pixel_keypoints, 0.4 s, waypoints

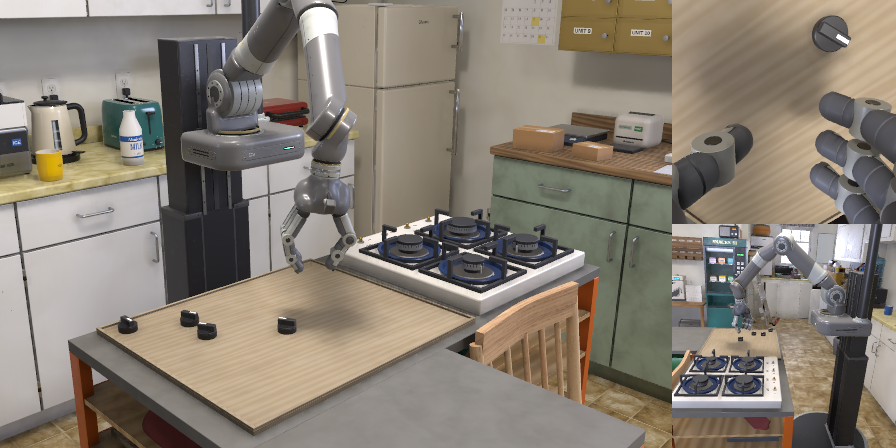R -44 70 1504, -13 95 28, -98 -8 -15, 47, tips 0 -36 176, 30 34 178, 0 34 178, -30 33 178. Base. Camera 645, 0 -96 -30

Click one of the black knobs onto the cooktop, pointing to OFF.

R453513454467603448435595466t500500500i500500500m500500500r500500500
